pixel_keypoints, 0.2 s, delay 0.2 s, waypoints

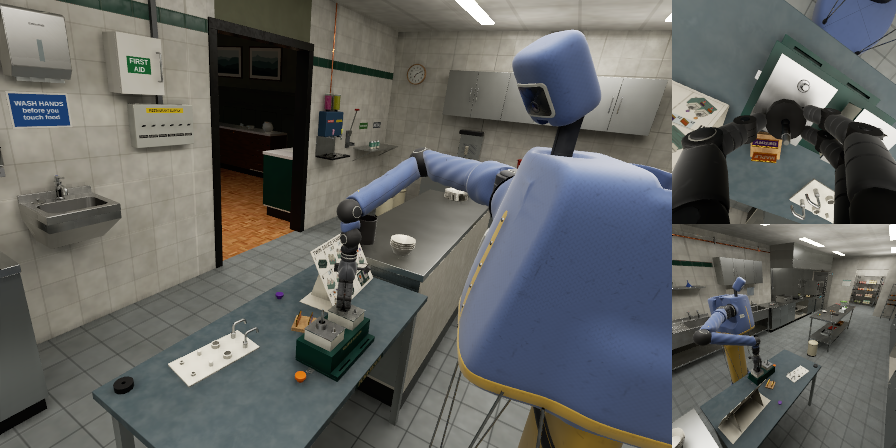R 32 295 1418, -8 94 33, -10 32 -94, 45, tips 0 -34 176, 15 33 178, -15 34 178. Base. Camera 921, 8 -94 -34

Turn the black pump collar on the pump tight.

R510571499513610488503616510t500517495i500487497m500486497 B500500500
